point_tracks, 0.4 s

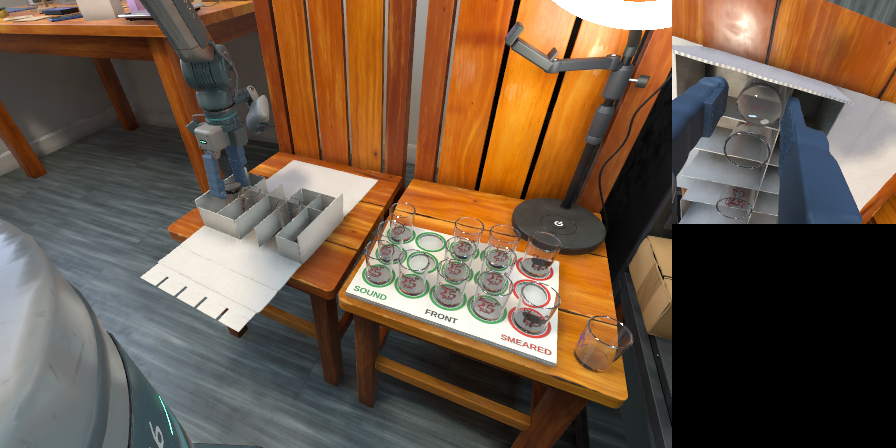R -223 -98 813, 7 79 62, 51 -56 65, 53. Base. Camera 901, -7 -78 -62
0: (224.8, 131.3, 0.739)
1: (227.0, 188.4, 0.789)
2: (249.0, 173.3, 0.837)
base: (0.000, 0.000, 0.000)

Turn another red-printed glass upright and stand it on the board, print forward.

0: (224.8, 131.5, 0.740)
1: (229.3, 186.8, 0.795)
2: (246.9, 174.9, 0.833)
